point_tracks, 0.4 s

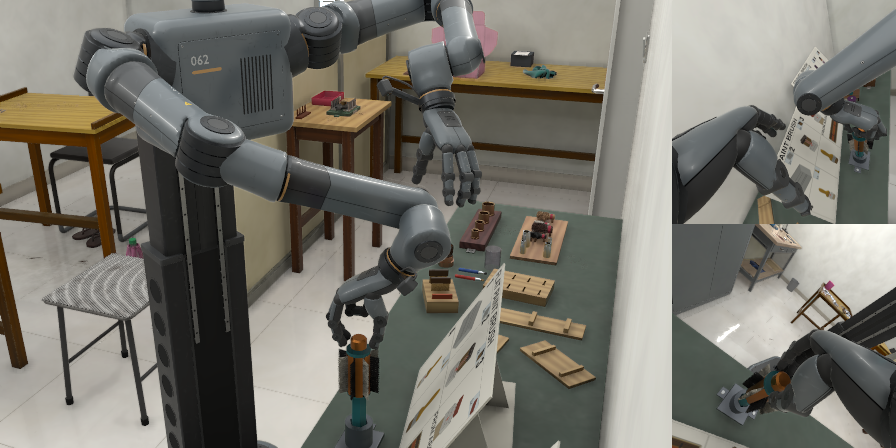R 38 191 1229, 2 91 40, -94 -12 32, 36, tips 17 21 124, 26 73 125, 6 73 125, -13 40 66. L 174 -64 1285, -13 94 32, -46 -34 82, 96, tips 17 13 122, 29 -106 123, 6 -107 125, -18 -107 121. Base. Camera 885, -1 -92 -39
0: (356.9, 273.4, 1.180)
1: (373.7, 339.9, 1.220)
2: (342.1, 334.4, 1.238)
3: (0.017, 0.021, 0.124)
4: (0.026, 0.073, 0.125)
5: (0.006, 0.073, 0.125)
6: (-0.013, 0.040, 0.066)
10: (446.9, 118.8, 1.246)
11: (416.4, 176.7, 1.333)
12: (454.2, 196.8, 1.237)
13: (0.017, 0.013, 0.122)
14: (0.029, -0.106, 0.123)
15: (0.006, -0.107, 0.125)
16: (-0.018, -0.107, 0.121)
base: (0.000, 0.000, 0.000)

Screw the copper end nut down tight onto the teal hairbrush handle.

0: (357.7, 272.6, 1.182)
1: (374.4, 336.2, 1.230)
2: (341.1, 337.4, 1.227)
10: (446.5, 118.7, 1.246)
11: (416.1, 176.6, 1.332)
12: (453.9, 196.8, 1.237)
